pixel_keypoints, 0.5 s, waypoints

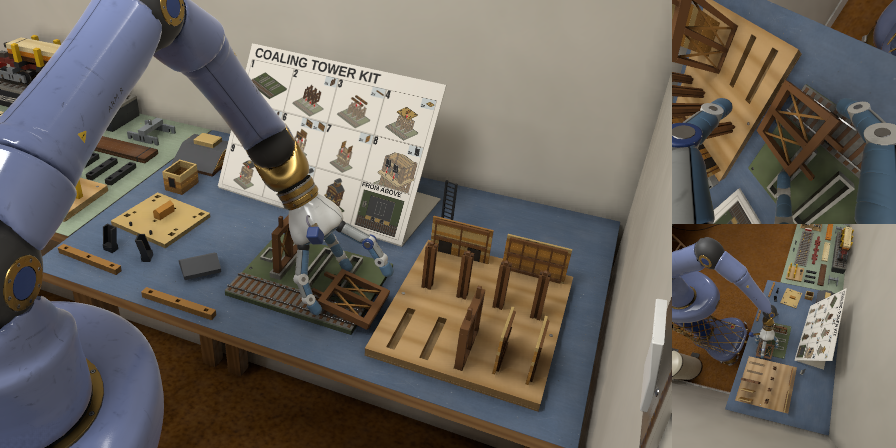R 20 89 1106, 48 84 26, -79 28 55, 127, tips 0 -71 147, 62 36 147, -62 35 147. Base. Camera 733, 1 -83 -56

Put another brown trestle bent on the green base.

R475488500545567504480596497t500506500i491495500m507497500 B500500500
